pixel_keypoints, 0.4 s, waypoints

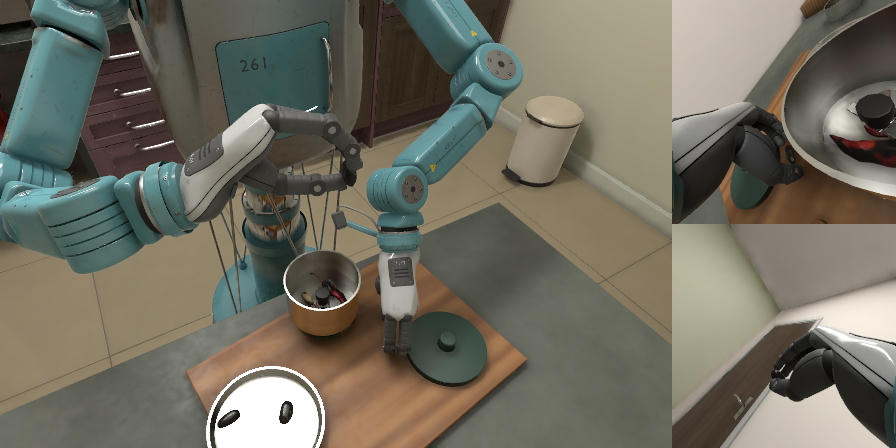R 4 -52 414, 91 18 38, 38 -74 -55, 13, tips 15 34 124, 23 61 125, 6 61 125. L 84 166 694, 0 74 67, -11 -67 74, 41, tips 15 -19 124, 24 -75 126, 7 -75 126. Base. Camera 633, 0 -71 -70

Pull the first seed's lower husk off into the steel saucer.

R373366500499429491507404508t500505500i500498500m500498499 L561585496551636494556676509t500495500i500507499m500507499 B500500500
